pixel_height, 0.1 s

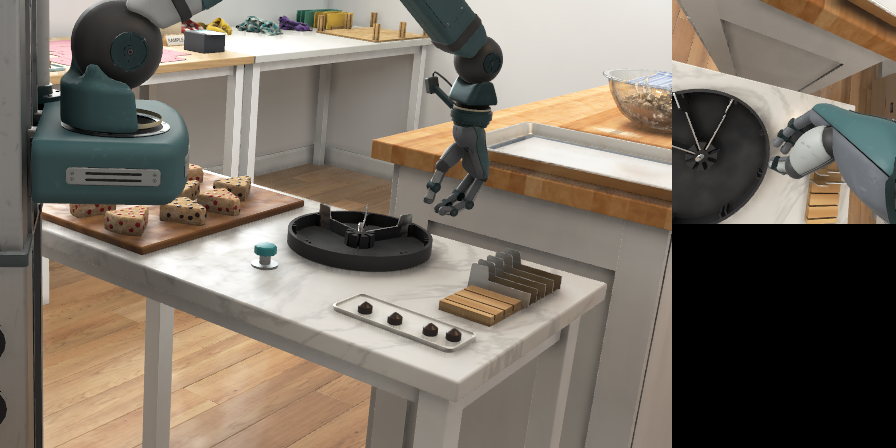R 201 431 1548, -56 80 -22, 74 60 30, 14, tips 15 32 125, 24 61 125, 7 61 125. Base. Camera 534, 2 30 95, 100 -8 0

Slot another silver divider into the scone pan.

R443203105500544500499t500500500i500500500m500500500
